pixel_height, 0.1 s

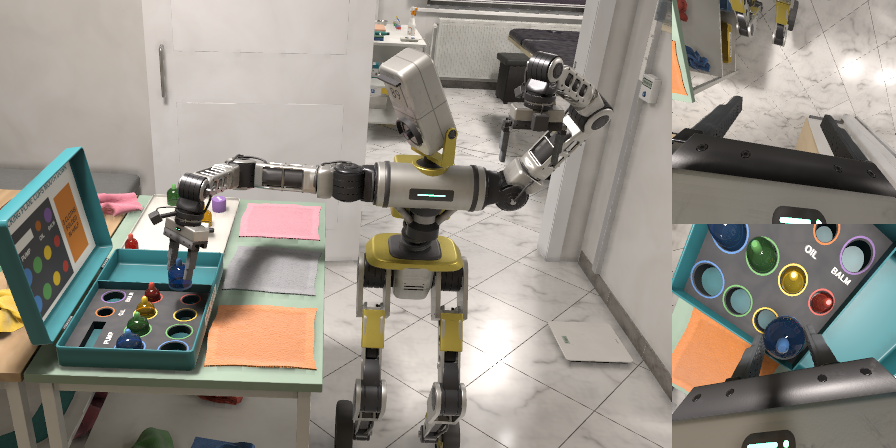R -339 825 1421, -17 97 -19, -75 0 66, 55. L 471 514 1467, 0 100 0, 100 0 -1, 110. Base. Camera 955, 2 43 90, 100 -5 0

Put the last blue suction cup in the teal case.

R177279130500484500497 L528157441 B500500500
